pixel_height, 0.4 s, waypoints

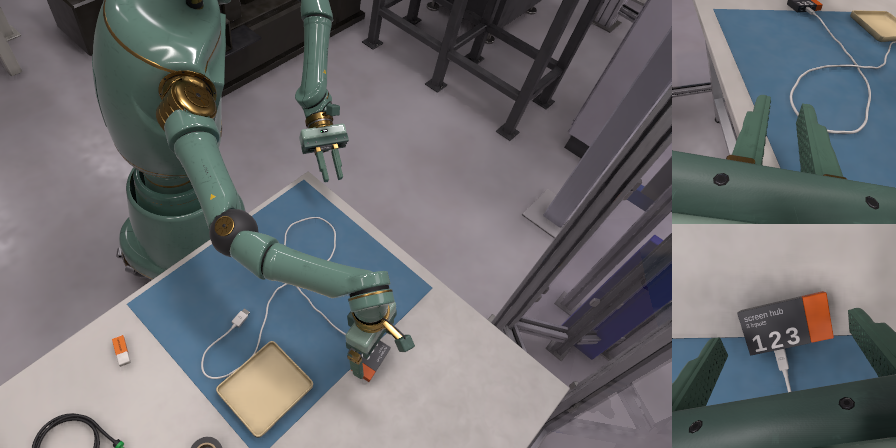R 153 1008 400, 16 98 -12, -55 -1 -83, 104. L 67 976 827, 26 37 -89, -96 0 -28, 24. Camera 1061, 6 82 57, 100 -8 0

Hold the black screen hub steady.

R372350048501500499497 L332174084
